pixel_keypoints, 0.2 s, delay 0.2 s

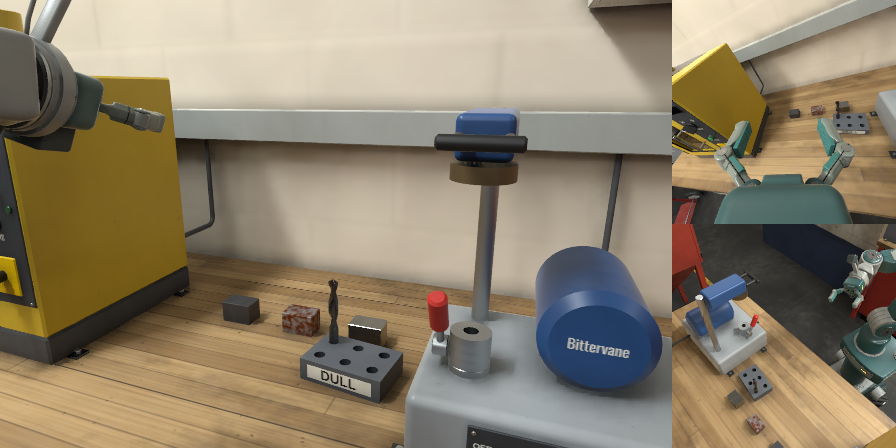R -202 -108 449, 17 -9 98, 93 34 -13, 70. Camera 1315, -1 -96 -27

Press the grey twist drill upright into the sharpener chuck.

R242321584302337566370384552
